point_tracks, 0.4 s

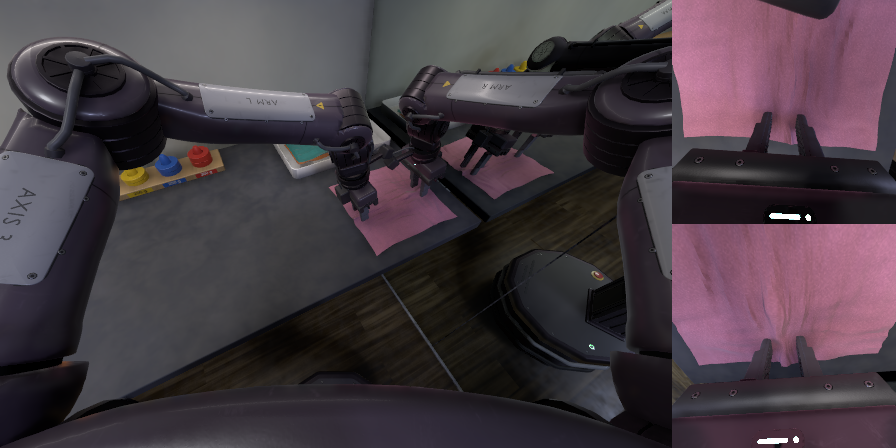R 231 -102 683, 19 52 83, -46 -70 55, 30. L 62 -33 630, 19 52 83, 45 70 -55, 29. Base. Head 0 52. Camera 493, 0 -61 -79
0: (422.5, 153.9, 0.583)
1: (423.8, 192.2, 0.669)
2: (412.3, 181.0, 0.696)
10: (353.5, 178.5, 0.530)
11: (364.3, 216.7, 0.616)
12: (354.5, 203.6, 0.643)
base: (0.000, 0.000, 0.000)
head: (0.001, 0.909)

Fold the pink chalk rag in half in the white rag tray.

0: (422.1, 155.0, 0.587)
1: (422.8, 192.4, 0.674)
2: (412.7, 182.7, 0.698)
10: (353.6, 179.8, 0.533)
11: (363.7, 216.8, 0.621)
12: (355.2, 205.4, 0.645)
head: (-0.001, 0.908)
